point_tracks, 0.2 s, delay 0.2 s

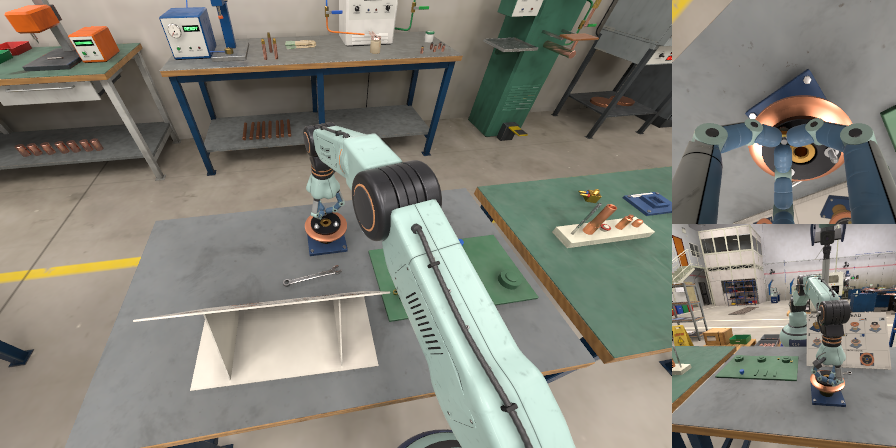R -37 -35 861, 0 68 73, 56 61 -56, 8, tips 0 -11 132, 10 6 132, -11 5 132. Base. Camera 1551, 0 -69 -73
0: (322.0, 181.1, 0.773)
1: (320.8, 209.1, 0.868)
2: (325.6, 214.3, 0.853)
3: (0.000, -0.011, 0.132)
4: (0.010, 0.006, 0.132)
5: (-0.011, 0.005, 0.132)
base: (0.000, 0.000, 0.000)

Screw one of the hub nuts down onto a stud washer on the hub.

0: (322.2, 181.4, 0.775)
1: (317.6, 211.3, 0.864)
2: (329.4, 212.5, 0.860)
3: (0.000, -0.016, 0.132)
4: (0.015, 0.008, 0.132)
5: (-0.015, 0.007, 0.132)
